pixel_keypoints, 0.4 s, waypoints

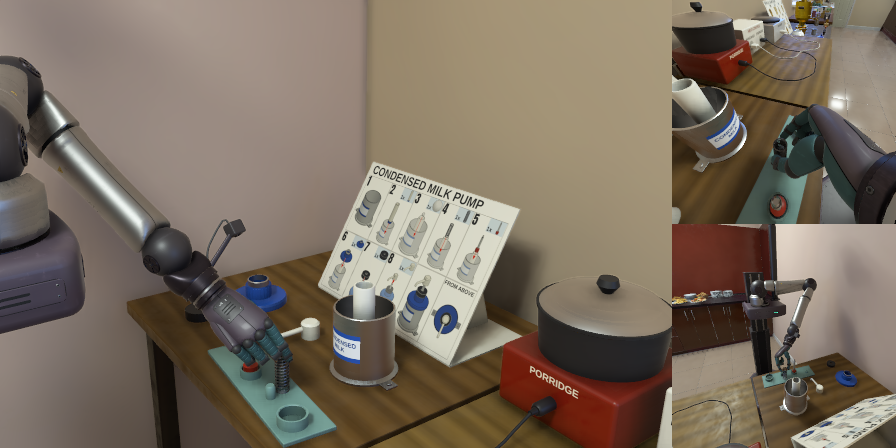R -91 202 1135, 47 67 57, 57 26 -78, 16, tips 15 24 125, 15 68 126, 6 44 74, -10 40 66, -21 40 59. Base. Camera 644, 0 -95 -33

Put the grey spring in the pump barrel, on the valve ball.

R402619500440682494446690506t500504500i500493500m500500500l500500500 B500500500
